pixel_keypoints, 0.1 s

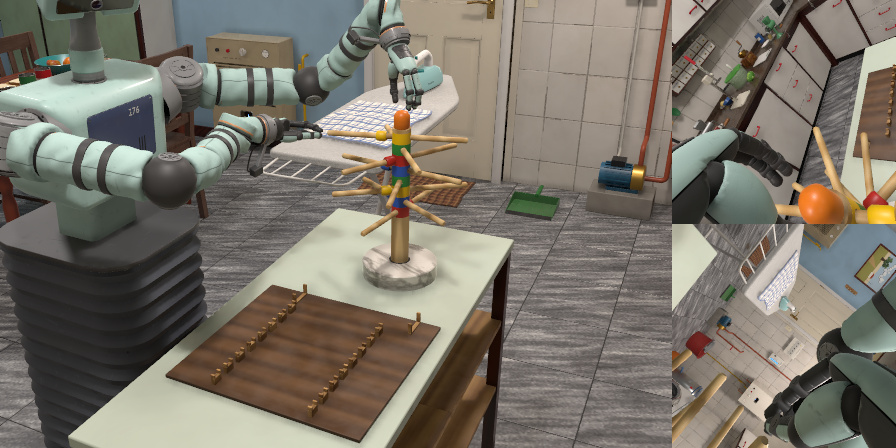R -42 -194 1625, 98 10 14, -8 -43 90, 0, tips 12 37 104, 18 45 105, 3 41 105. L 139 -254 1552, 3 91 42, -46 -36 81, 46, tips 13 -9 104, 18 -68 106, 4 -68 105. Base. Camera 1657, -2 -90 -42

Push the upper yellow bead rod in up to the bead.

R428355499t501503499i500497499m500499499 L566229500556311502575322498t500500500i501500500m500500501
